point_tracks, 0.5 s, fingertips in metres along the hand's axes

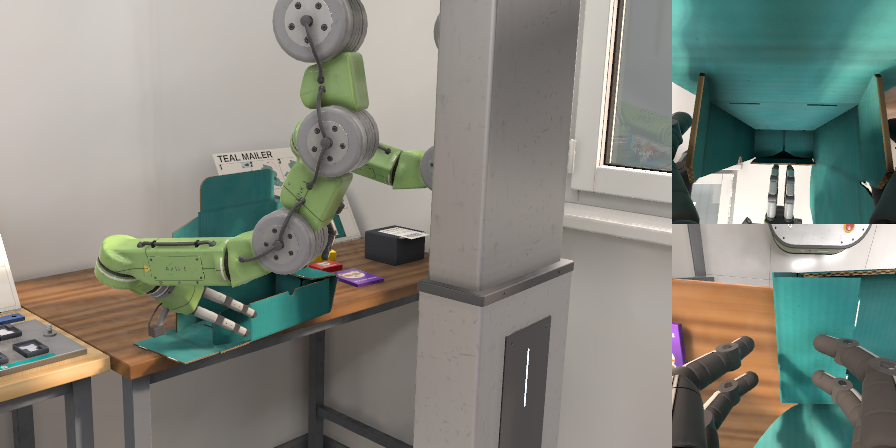R -59 69 1681, -3 96 26, -64 18 -75, 51, tips 18 -33 147, 18 34 146, -18 34 146, -18 -33 146. L -225 170 1498, 52 43 74, -77 -15 62, 126, tips 18 89 136, 18 -85 139, -18 -84 140, -18 82 141. Base. Camera 1324, 2 -98 -21
0: (308.6, 200.5, 1.649)
1: (318.1, 251.6, 1.708)
2: (296.0, 258.7, 1.654)
3 thumb: (0.018, -0.033, 0.147)
4 index: (0.018, 0.034, 0.146)
5 middle: (-0.018, 0.034, 0.146)
6 ring: (-0.018, -0.033, 0.146)
10: (174.2, 289.4, 1.409)
11: (191.5, 304.3, 1.543)
12: (243.4, 320.9, 1.452)
13 thumb: (0.018, 0.089, 0.136)
14 index: (0.018, -0.085, 0.139)
15 middle: (-0.018, -0.084, 0.140)
16 ring: (-0.018, 0.082, 0.141)
base: (0.000, 0.000, 0.000)

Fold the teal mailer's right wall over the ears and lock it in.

0: (310.2, 209.7, 1.665)
1: (321.7, 259.8, 1.723)
2: (299.8, 267.9, 1.670)
3 thumb: (0.018, -0.034, 0.147)
10: (174.3, 289.5, 1.409)
11: (194.2, 305.1, 1.539)
12: (240.6, 320.0, 1.457)
13 thumb: (0.018, 0.068, 0.145)
14 index: (0.018, -0.052, 0.149)
15 middle: (-0.018, -0.047, 0.150)
16 ring: (-0.018, 0.046, 0.150)
